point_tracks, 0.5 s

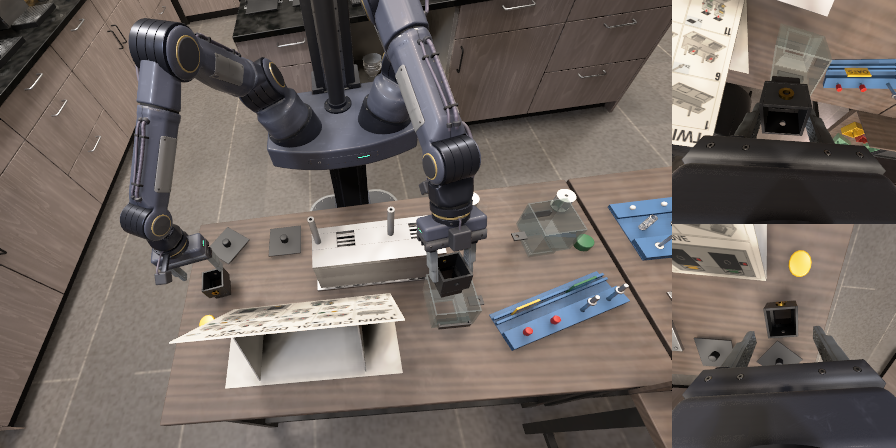R -336 116 822, 13 55 83, -96 26 -2, 81. L 221 90 634, 17 85 49, 97 -22 4, 57. Base. Camera 832, -13 -55 -83
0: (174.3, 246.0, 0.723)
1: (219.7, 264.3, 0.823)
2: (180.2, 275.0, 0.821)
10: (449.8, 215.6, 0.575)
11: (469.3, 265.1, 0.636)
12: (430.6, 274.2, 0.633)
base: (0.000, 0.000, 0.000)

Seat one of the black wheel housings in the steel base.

0: (174.4, 245.9, 0.723)
1: (219.8, 264.2, 0.823)
2: (180.2, 275.0, 0.821)
10: (427.1, 169.6, 0.650)
11: (442.1, 217.2, 0.716)
12: (411.1, 221.9, 0.719)
